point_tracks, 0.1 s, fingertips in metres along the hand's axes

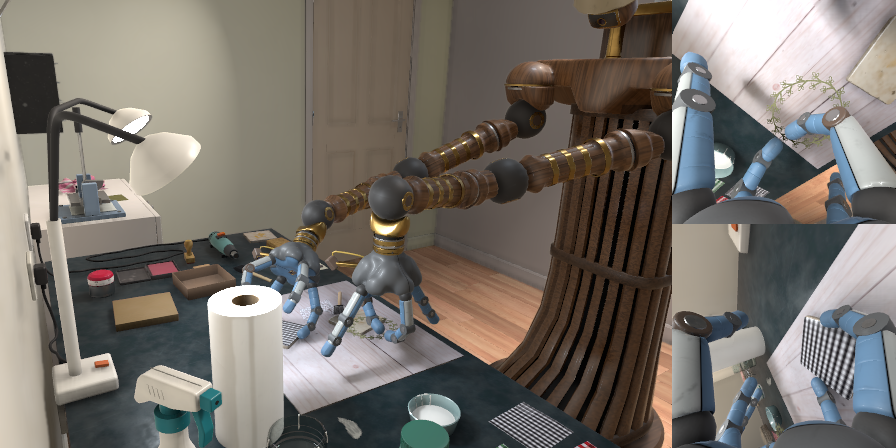R -136 196 1095, -32 76 -56, 80 54 27, 137, tips 0 -78 179, 79 0 179, 1 78 179, -78 0 179. L 96 222 1001, -2 96 28, -52 -25 82, 13, tips 0 15 163, 131 0 170, 0 -17 163, -130 0 170. Camera 568, 2 -96 -28
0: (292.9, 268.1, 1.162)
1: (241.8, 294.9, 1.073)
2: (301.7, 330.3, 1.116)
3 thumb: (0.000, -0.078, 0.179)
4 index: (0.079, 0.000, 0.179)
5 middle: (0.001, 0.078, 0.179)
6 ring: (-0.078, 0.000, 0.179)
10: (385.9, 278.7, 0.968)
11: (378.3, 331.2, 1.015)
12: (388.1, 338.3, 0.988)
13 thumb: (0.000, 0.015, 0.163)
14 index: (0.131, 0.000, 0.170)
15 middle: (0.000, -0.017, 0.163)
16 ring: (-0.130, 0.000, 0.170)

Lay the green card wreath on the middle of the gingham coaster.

0: (299.7, 270.8, 1.152)
1: (249.6, 298.5, 1.063)
2: (308.7, 333.3, 1.106)
4 index: (0.075, 0.005, 0.178)
5 middle: (0.004, 0.075, 0.179)
6 ring: (-0.079, 0.000, 0.178)
10: (394.6, 275.4, 0.953)
11: (388.4, 330.2, 0.995)
12: (394.7, 334.6, 0.979)
13 thumb: (0.000, 0.012, 0.161)
14 index: (0.132, 0.000, 0.169)
15 middle: (0.000, -0.011, 0.159)
16 ring: (-0.132, 0.000, 0.169)
